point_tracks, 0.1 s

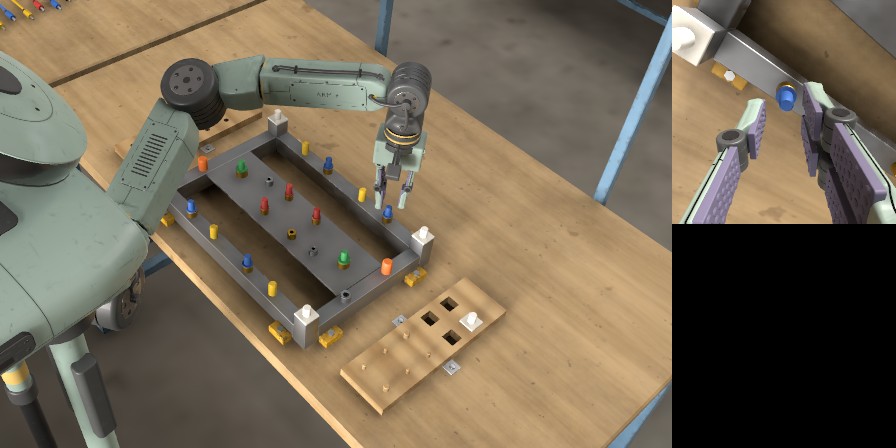R 103 -51 1477, -7 68 73, -97 -21 10, 27. Base. Camera 1146, 6 -68 -73
0: (398.9, 146.7, 1.390)
1: (403.5, 198.0, 1.475)
2: (378.3, 192.8, 1.480)
base: (0.000, 0.000, 0.000)

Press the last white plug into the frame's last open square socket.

0: (411.4, 144.7, 1.353)
1: (415.3, 197.4, 1.438)
2: (389.4, 192.1, 1.443)
